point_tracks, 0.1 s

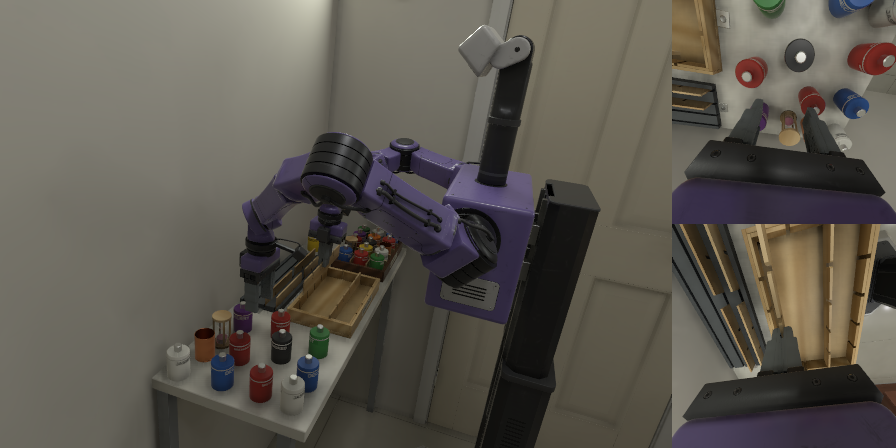R -35 105 1304, -13 92 37, 93 24 -27, 3. L -175 173 1057, -9 93 36, -36 30 -88, 57. Base. Camera 677, 9 -93 -36
0: (328.1, 221.1, 1.259)
1: (319.0, 259.2, 1.307)
2: (326.5, 261.3, 1.301)
10: (260.2, 251.0, 1.014)
11: (249.8, 306.5, 1.023)
12: (266.7, 291.4, 1.091)
base: (0.000, 0.000, 0.000)

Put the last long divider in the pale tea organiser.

0: (333.4, 232.4, 1.254)
1: (326.3, 271.0, 1.300)
2: (333.0, 272.6, 1.294)
10: (260.1, 251.0, 1.014)
11: (249.7, 306.4, 1.023)
12: (266.6, 291.3, 1.091)
